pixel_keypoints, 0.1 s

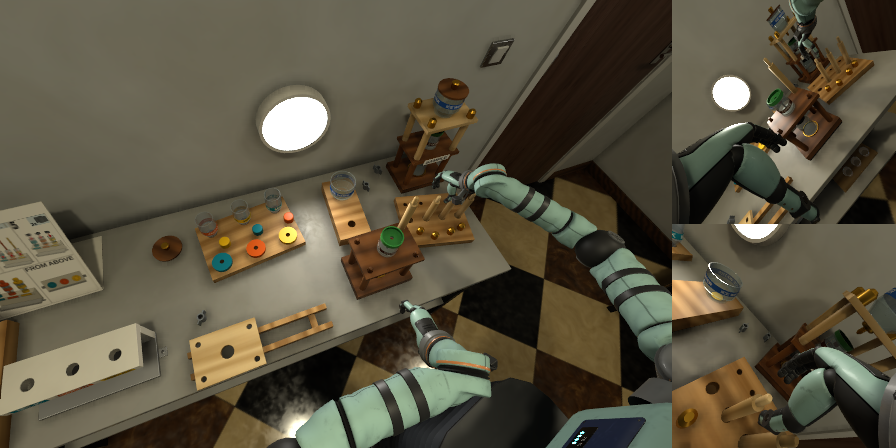R 330 -98 985, -7 49 87, -37 -82 44, 46, tips 13 10 104, 20 69 106, 6 69 105. L 168 229 682, -7 49 87, 26 85 -46, 77, tips 13 6 105, 20 -84 105, 5 -85 105. Base. Camera 965, 7 -49 -87

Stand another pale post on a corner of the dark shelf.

R615426530605472529596451524t500505500i500495500m500496500 L594637500584689503569626498t500499500i500501500m500500500 B500500500
